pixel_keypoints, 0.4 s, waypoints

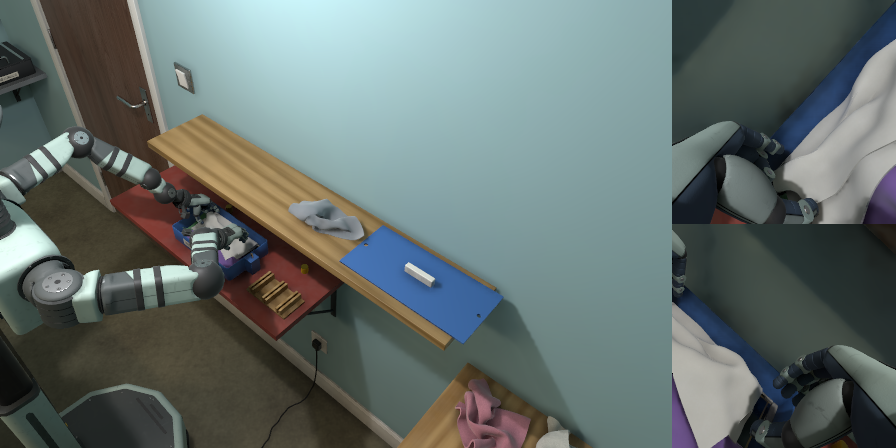R -326 58 1703, 0 48 88, 63 -68 37, 34, tips 13 16 104, 18 62 105, 4 63 106, -11 63 102. L -445 -23 1861, 12 71 69, -69 56 -45, 34, tips 12 -14 104, 13 -84 105, 5 -37 63, -8 -34 56. Base. Camera 2116, 1 -73 -69

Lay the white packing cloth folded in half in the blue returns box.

R390499500392532501402519499t500500500i500501500m500500500r500500500 L361451501367494503377484500t500499500i500499500m500500500r500500500 B500500500
